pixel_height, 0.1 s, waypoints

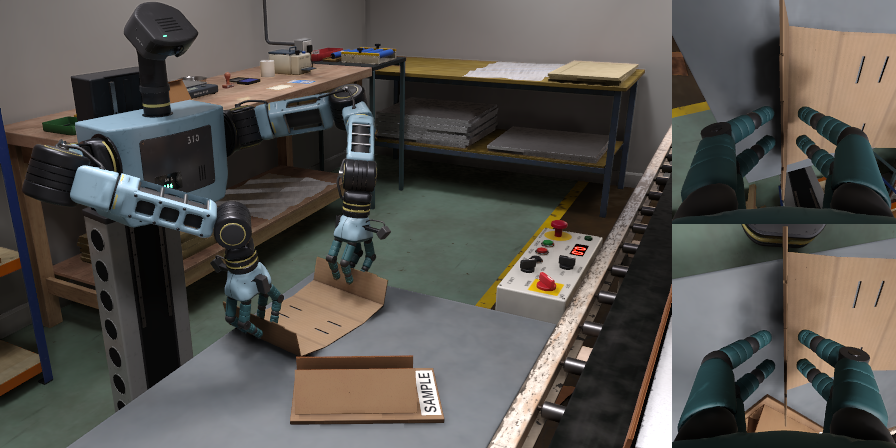R -163 655 1179, 13 98 15, 63 -20 75, 27, tips 19 -20 131, 19 23 131, -19 22 131, -19 -18 130. L 17 653 1389, -11 99 -13, -65 -17 -75, 24, tips 18 22 131, 19 -18 130, -19 -18 130, -19 22 131. Base. Camera 708, -1 36 93, 100 2 0

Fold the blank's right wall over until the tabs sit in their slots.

R246307092521500483499t500499500i500499500m500500500r500497501 L348257103499500501502t500500500i500497501m500496501r500501501 B500500500
